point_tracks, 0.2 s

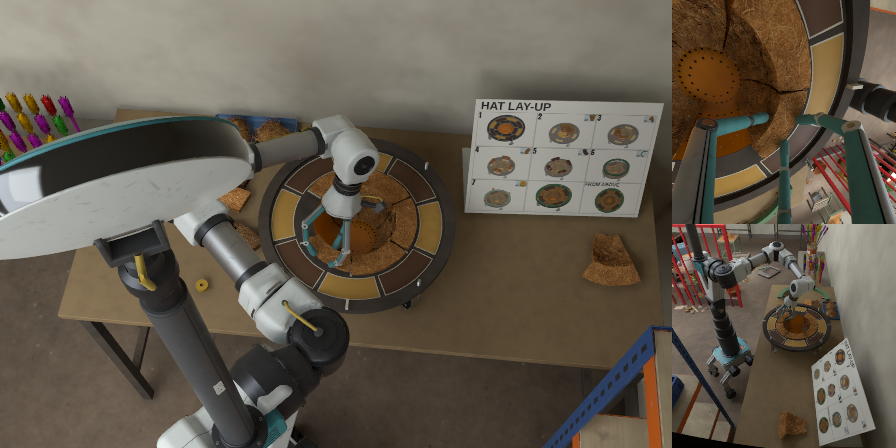R -21 68 1814, -21 71 67, -56 47 -68, 45, tips 0 -33 199, 22 14 199, -23 14 199. Base. Camera 1748, -2 -47 -88
0: (337.1, 214.7, 1.733)
1: (334.0, 246.0, 1.836)
2: (317.6, 260.5, 1.791)
3: (0.000, -0.033, 0.199)
4: (0.022, 0.014, 0.199)
5: (-0.023, 0.014, 0.199)
base: (0.000, 0.000, 0.000)

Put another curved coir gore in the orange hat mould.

0: (337.0, 215.9, 1.736)
1: (334.2, 246.9, 1.839)
2: (317.0, 262.0, 1.792)
3: (0.000, -0.034, 0.199)
4: (0.024, 0.016, 0.199)
5: (-0.025, 0.016, 0.199)
